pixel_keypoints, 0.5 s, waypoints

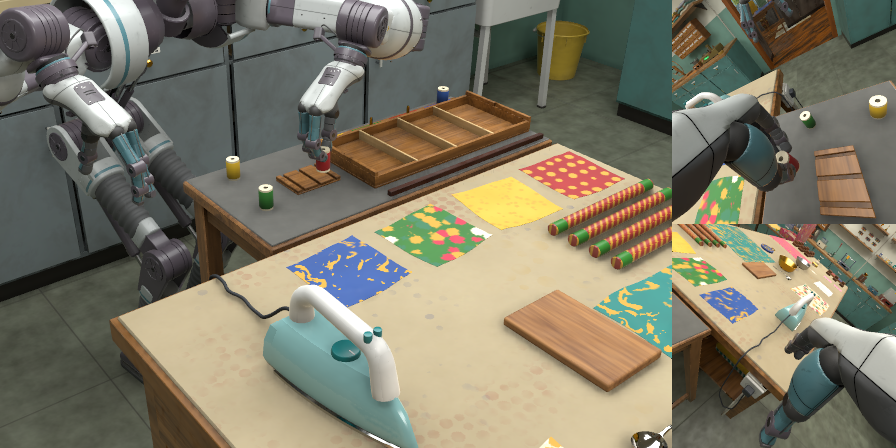R -357 -75 1338, 0 86 51, 80 31 -51, 119, tips 21 -14 152, 30 130 154, 6 130 155. L -30 -150 1630, 0 86 50, 52 -43 74, 18, tips 22 -37 153, 30 -74 154, 6 -76 154. Base. Camera 808, 0 -86 -51

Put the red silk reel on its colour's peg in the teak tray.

R268326500251412500308447500 L512270556514349551509355558t500489497i500505498m500505498
